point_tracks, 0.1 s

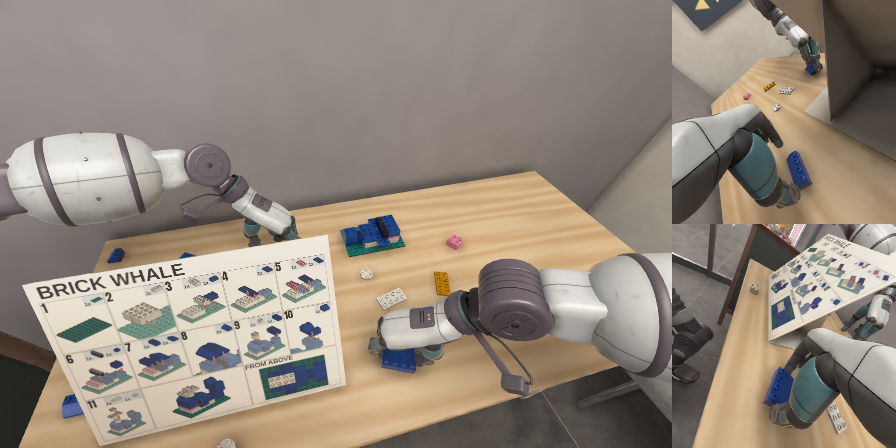R 122 254 541, 0 69 72, -98 -14 13, 37, tips 21 18 153, 22 95 154, 9 54 88. L -144 62 686, 0 68 73, -99 -9 8, 46, tips 21 -12 153, 21 -104 154, 9 -55 93. Base. Head 11 46. Camera 595, 0 -69 -72
0: (409.6, 328.2, 0.455)
1: (412.7, 357.3, 0.537)
2: (383.1, 351.5, 0.545)
3: (0.021, 0.018, 0.153)
4: (0.022, 0.095, 0.154)
5: (0.009, 0.054, 0.088)
10: (267.7, 214.0, 0.598)
11: (263.1, 247.2, 0.689)
12: (289.5, 249.7, 0.684)
13: (0.021, -0.012, 0.153)
14: (0.021, -0.104, 0.154)
15: (0.009, -0.055, 0.093)
base: (0.000, 0.000, 0.000)
head: (0.189, 0.807)

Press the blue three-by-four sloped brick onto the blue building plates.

0: (412.2, 316.7, 0.436)
1: (411.0, 347.7, 0.520)
2: (388.2, 343.8, 0.525)
3: (0.023, 0.048, 0.148)
4: (0.026, 0.067, 0.148)
5: (0.009, 0.054, 0.084)
10: (267.7, 213.9, 0.598)
11: (263.0, 247.2, 0.689)
12: (289.5, 249.7, 0.684)
15: (0.009, -0.054, 0.093)
head: (0.186, 0.808)
